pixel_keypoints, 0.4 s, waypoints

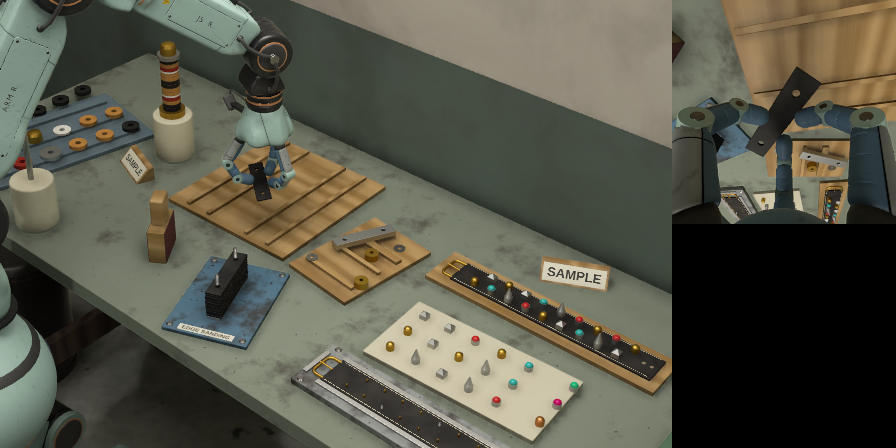R -120 -71 1883, -3 81 58, 98 -10 19, 29, tips 0 -26 133, 18 10 132, -17 11 131. Base. Camera 1133, 2 -81 -58

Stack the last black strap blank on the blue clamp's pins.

R404409430395503436416506429t500505498i498497498m500495499 B500500500
